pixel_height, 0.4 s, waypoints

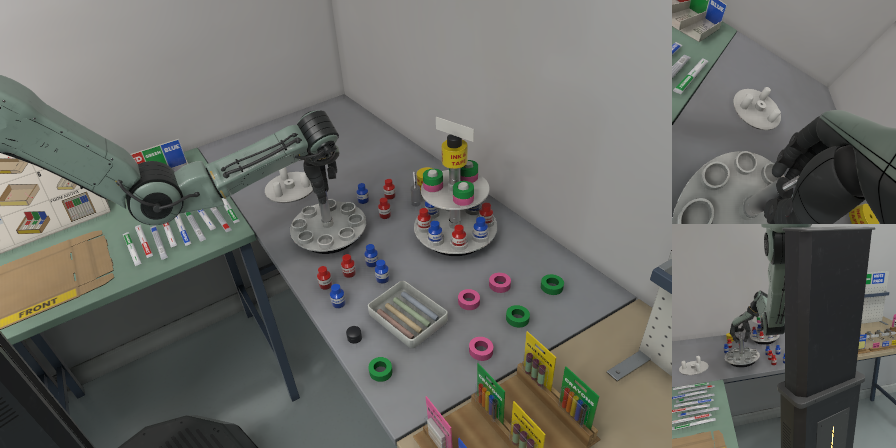R -145 753 1087, 1 100 0, -12 0 99, 26, tips 20 33 149, 30 78 150, 8 78 150, -13 48 80. Base. Camera 893, -9 62 78, 99 14 0

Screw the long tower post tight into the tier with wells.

R320190141500439502501t500500500i501500500m500500500r499500500 B500500500
